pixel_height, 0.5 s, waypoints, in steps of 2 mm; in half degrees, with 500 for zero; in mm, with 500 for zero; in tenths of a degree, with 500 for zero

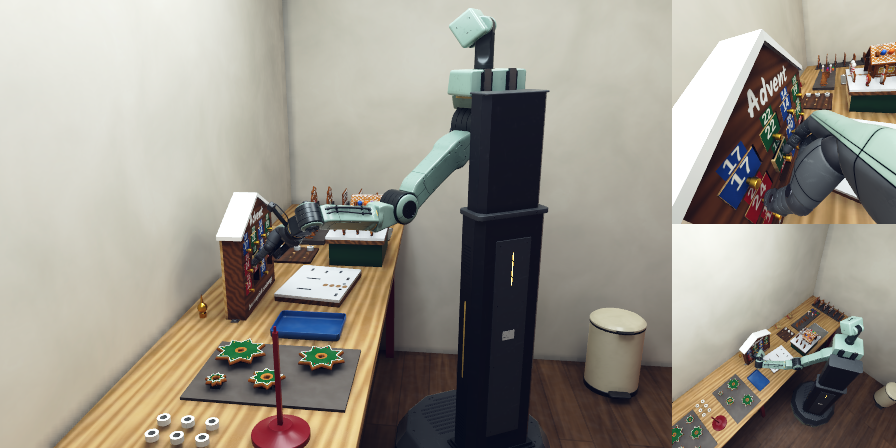R -251 588 1704, -71 71 1, 9 8 99, 42, tips 20 14 149, 20 98 150, 8 52 89, -13 48 80. Base. Camera 1611, -1 28 96, 100 2 0

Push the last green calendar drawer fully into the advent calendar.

R255256511500500500499t500499500i500500500m500500500r500500500 B500500500
